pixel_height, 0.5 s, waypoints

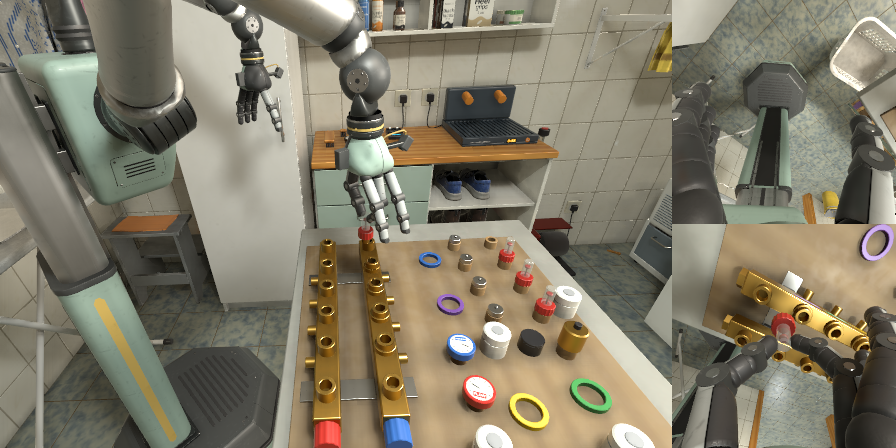R 42 312 552, 1 100 1, 55 0 -84, 10, tips 0 -15 144, 23 80 145, 0 13 146, -23 80 145. L -219 243 970, 0 100 0, 72 0 -70, 126, tips 0 76 145, 23 -74 147, 0 -74 147, -23 -74 147. Base. Camera 482, -2 52 85, 100 4 0

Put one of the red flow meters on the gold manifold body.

R323222166499461501490t500513494i500500500m500480491r500500500 L261120239500500500500 B500500500
